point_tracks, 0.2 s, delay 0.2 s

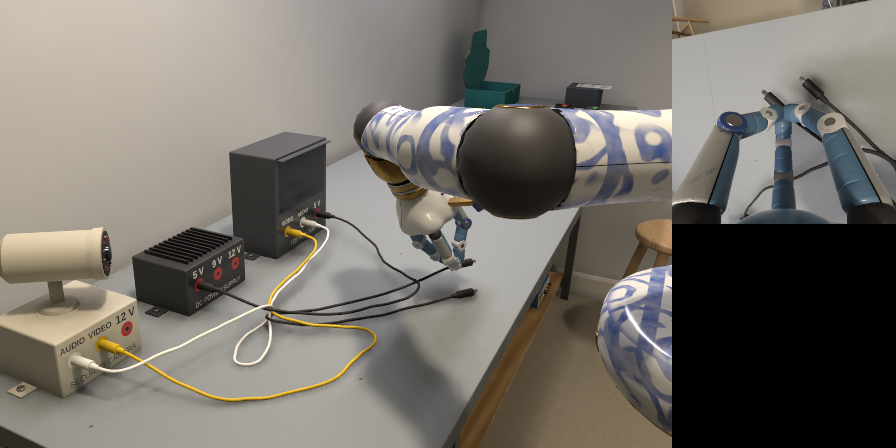R 176 52 985, 46 69 55, -74 64 -18, 0, tips 0 -7 146, 6 3 146, -7 3 146. Base. Camera 455, 1 -93 -36
0: (420.9, 200.6, 0.919)
1: (456.8, 252.9, 0.987)
2: (447.4, 261.6, 0.983)
3: (0.000, -0.007, 0.146)
4: (0.006, 0.003, 0.146)
5: (-0.007, 0.003, 0.146)
base: (0.000, 0.000, 0.000)

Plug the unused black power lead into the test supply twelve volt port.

0: (402.1, 190.6, 0.899)
1: (438.1, 240.9, 0.975)
2: (425.6, 254.0, 0.968)
3: (0.000, 0.008, 0.137)
4: (-0.015, -0.008, 0.132)
5: (0.011, -0.007, 0.132)
